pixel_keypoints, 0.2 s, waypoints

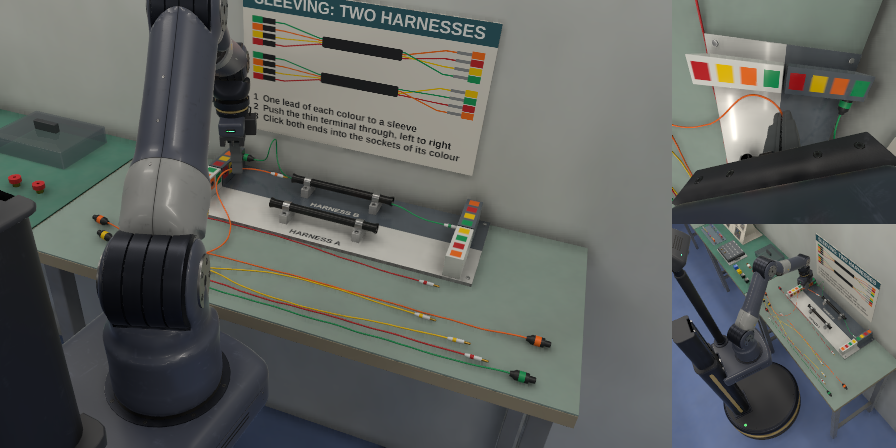R -205 -120 1296, -1 83 56, -5 -56 83, 1. Base. Camera 691, 6 -83 -55

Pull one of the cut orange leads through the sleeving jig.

R396333500401415502402410498 B500500500
